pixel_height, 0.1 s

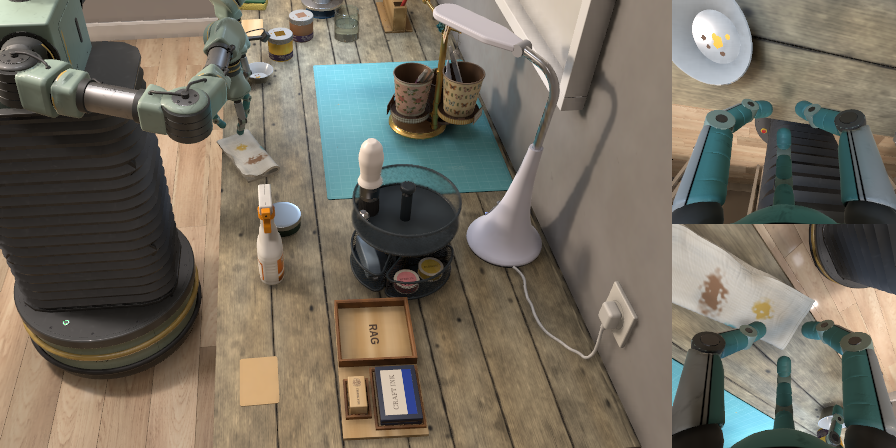R -251 1002 1413, 0 100 0, -48 0 87, 45, tips 0 -31 147, 26 15 147, -27 16 147. L -272 1010 1630, 0 100 0, 73 0 -69, 30, tips 0 23 147, 20 -12 147, -21 -12 147. Base. Camera 1065, 0 69 72, 100 0 0

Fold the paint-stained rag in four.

R234122062500500500499t500500500i500500500m500500500 L235078056500500500499i500500500m500500500 B500500500
